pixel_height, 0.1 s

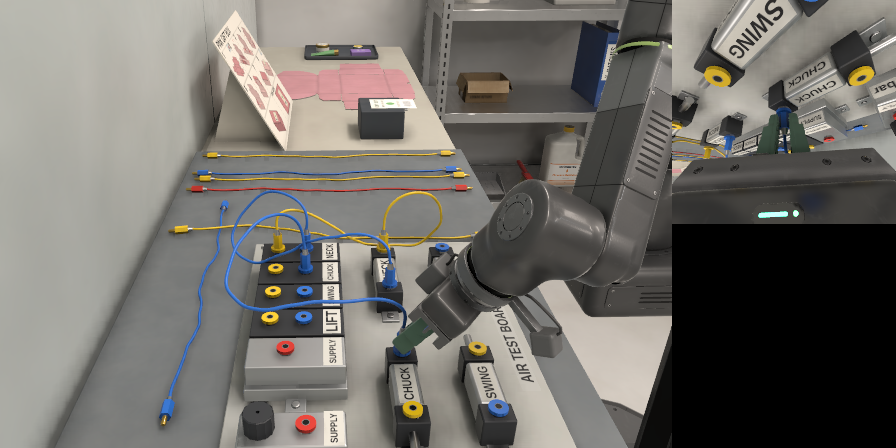R 85 452 576, -47 82 34, -58 0 -82, 13. Base. Camera 524, 0 47 88, 100 0 0

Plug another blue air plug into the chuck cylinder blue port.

R408343062500500499488 B500500500
